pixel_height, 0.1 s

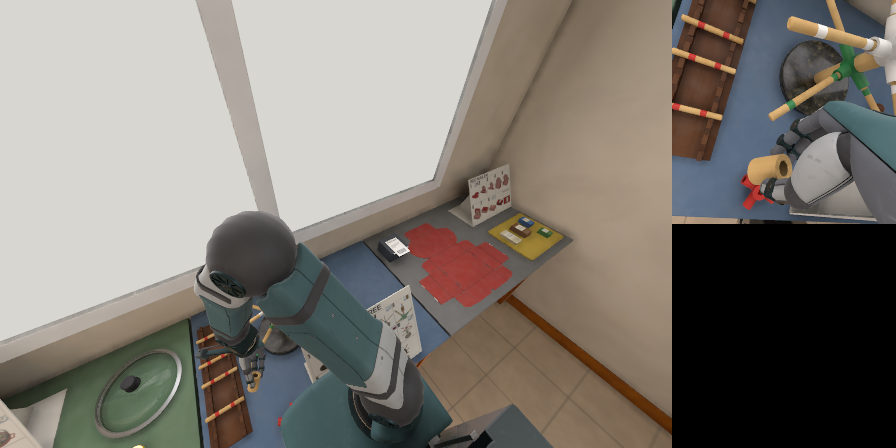R -232 756 181, 10 77 -63, 2 63 78, 22, tips 15 27 124, 24 65 125, 6 63 125. Base. Camera 966, 0 67 74, 100 0 0

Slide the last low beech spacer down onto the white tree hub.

R255354253507472518485t501514496i499494498m500492496 B500500500
